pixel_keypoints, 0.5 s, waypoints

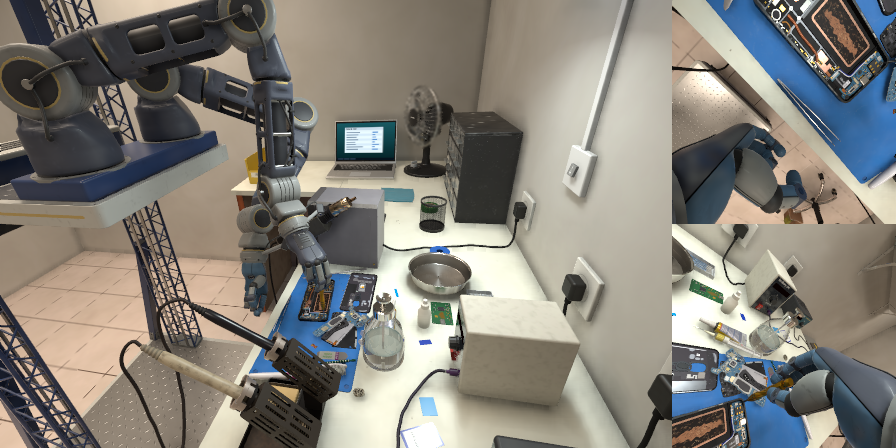R -35 125 682, 13 92 37, 49 26 -83, 2, tips 14 34 103, 20 49 105, 4 47 104, -9 32 49. L -186 198 729, -3 71 -71, -2 -71 -71, 13, tips 14 -21 91, 14 -58 91, 6 -36 62, -9 -34 55. Camera 516, -6 -89 -45

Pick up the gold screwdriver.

R473509499480584495484588503t499509497i499494498m500494498r500500500 L427566500416623496419636503t500500500i500500500m499499499r500500500
